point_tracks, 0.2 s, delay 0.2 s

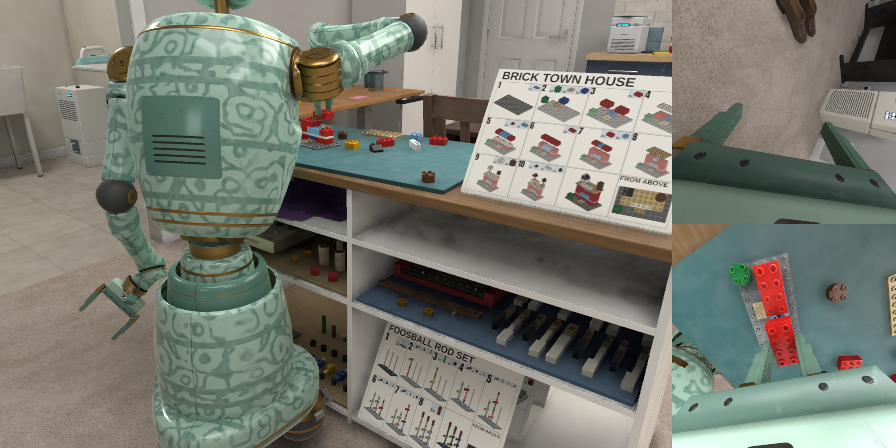R -38 -346 1602, 2 94 35, 76 -24 60, 30. L -673 278 1490, -71 71 -3, -70 -70 -15, 110. Base. Camera 1148, -1 -93 -36
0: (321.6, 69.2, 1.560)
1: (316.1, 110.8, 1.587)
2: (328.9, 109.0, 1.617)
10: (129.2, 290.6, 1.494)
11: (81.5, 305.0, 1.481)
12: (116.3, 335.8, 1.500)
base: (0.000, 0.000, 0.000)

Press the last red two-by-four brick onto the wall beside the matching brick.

0: (321.4, 69.4, 1.559)
1: (319.7, 110.5, 1.595)
2: (325.0, 109.8, 1.607)
